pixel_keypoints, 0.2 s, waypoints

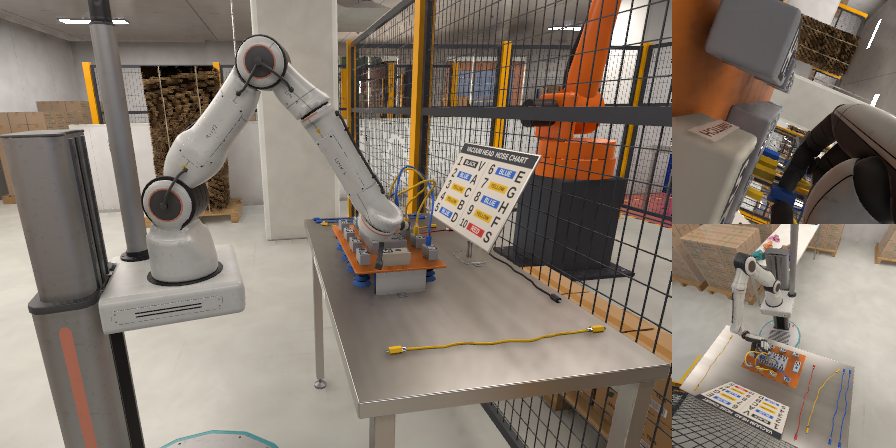R 183 -3 1188, 70 7 71, -69 -23 69, 0, tips 25 50 154, 27 78 156, 9 64 89, -14 61 79, -31 59 72. Base. Camera 1368, -1 -96 -28

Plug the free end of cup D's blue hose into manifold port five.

R535499504563505503558503503t505523488i503480488m500500500r500500500l501499501 B500500500
